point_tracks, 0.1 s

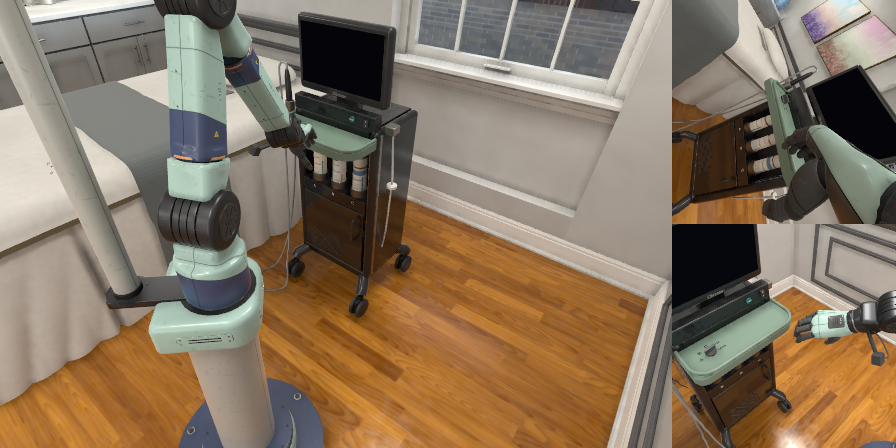R -88 -206 1229, 38 50 78, -20 -78 60, 76, tips 15 2 124, 21 92 126, 4 93 125, -12 93 122, -27 94 107. Camera 1449, 0 -79 -61
0: (287.2, 127.3, 1.136)
1: (308.4, 165.6, 1.201)
2: (303.5, 144.1, 1.258)
3: (0.015, 0.002, 0.124)
4: (0.021, 0.092, 0.126)
5: (0.004, 0.093, 0.125)
6: (-0.012, 0.093, 0.122)
7: (-0.027, 0.094, 0.107)

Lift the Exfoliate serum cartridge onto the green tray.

0: (283.6, 146.1, 1.181)
1: (311.0, 176.5, 1.249)
2: (301.8, 155.7, 1.303)
5: (0.004, 0.092, 0.125)
6: (-0.013, 0.093, 0.122)
7: (-0.027, 0.094, 0.108)
